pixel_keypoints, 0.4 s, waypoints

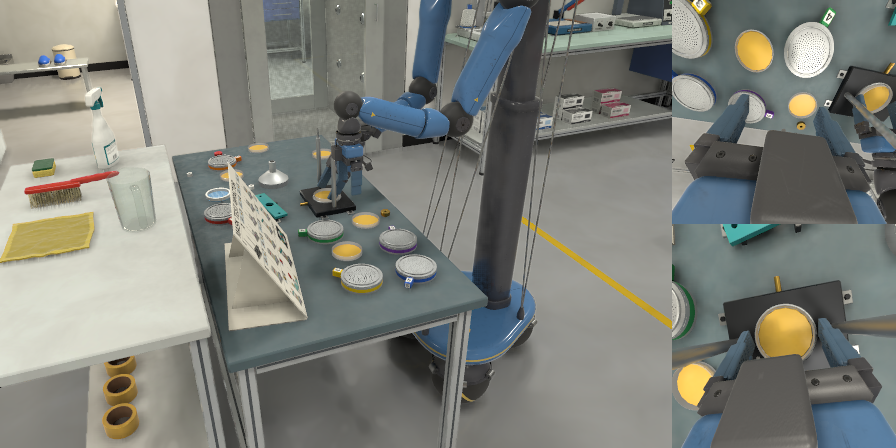R -29 -111 1820, -47 84 26, -34 -45 83, 93. L 37 -115 1545, 2 88 48, -34 -45 83, 94. Base. Camera 822, -2 -88 -48

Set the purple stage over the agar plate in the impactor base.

R519385500508443500497424500 L521387508513440495529453522 B500500500
